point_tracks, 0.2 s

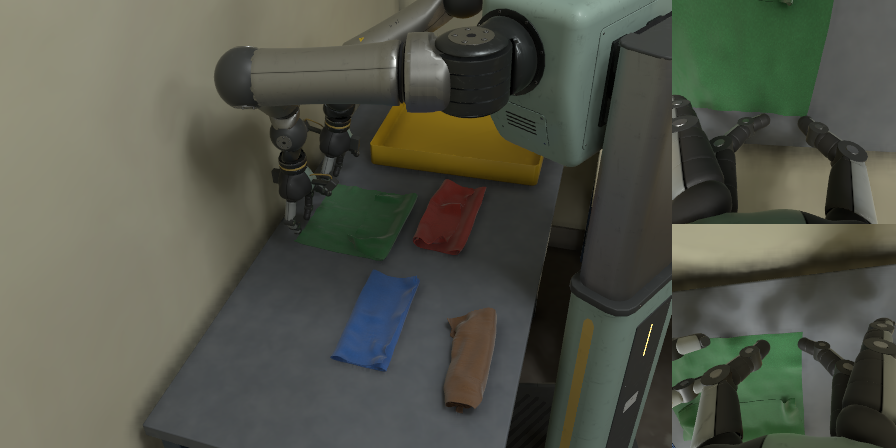R -9 -116 1720, -8 74 66, 38 -59 71, 32, tips 0 -26 145, 23 97 134, 0 24 146, -23 103 129. L -77 -7 1590, 9 76 64, -38 62 -69, 32, tips 0 26 144, 23 -101 131, 0 -24 146, -23 -103 129. Base. Camera 998, -7 -79 -61
0: (335.3, 134.7, 1.641)
1: (327.3, 181.3, 1.702)
2: (335.4, 169.7, 1.739)
3: (0.000, -0.026, 0.145)
4: (0.023, 0.097, 0.134)
5: (0.000, 0.024, 0.146)
6: (-0.023, 0.103, 0.129)
10: (294.4, 176.8, 1.513)
11: (296.2, 226.9, 1.572)
12: (305.7, 212.7, 1.607)
13: (0.000, 0.026, 0.144)
14: (0.023, -0.101, 0.131)
15: (0.000, -0.024, 0.146)
16: (-0.023, -0.103, 0.129)
base: (0.000, 0.000, 0.000)

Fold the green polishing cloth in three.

0: (335.3, 134.6, 1.641)
1: (327.3, 181.3, 1.702)
2: (335.4, 169.6, 1.739)
4: (0.023, 0.101, 0.130)
5: (0.000, 0.025, 0.146)
10: (295.8, 176.4, 1.511)
11: (297.5, 226.6, 1.570)
12: (307.1, 212.4, 1.605)
14: (0.023, -0.103, 0.128)
15: (0.000, -0.025, 0.146)
16: (-0.023, -0.102, 0.129)
